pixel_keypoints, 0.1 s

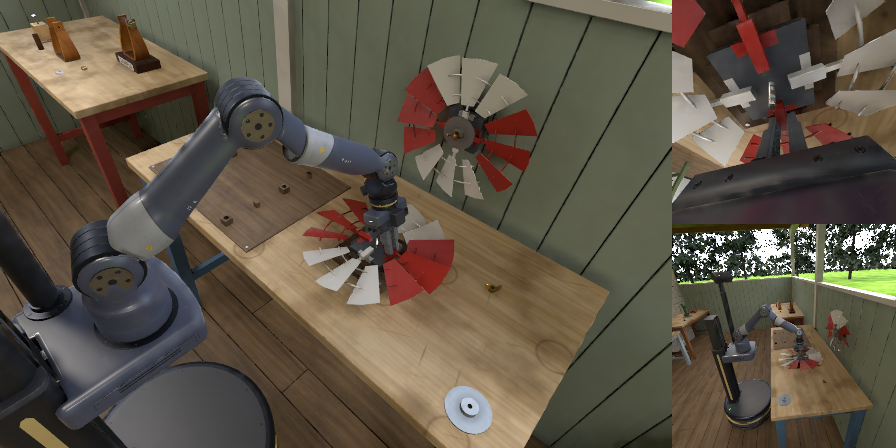R 141 59 995, 20 86 47, 70 -47 55, 13. Base. Camera 779, 4 -73 -68

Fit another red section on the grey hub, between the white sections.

R547474504551538507556532500
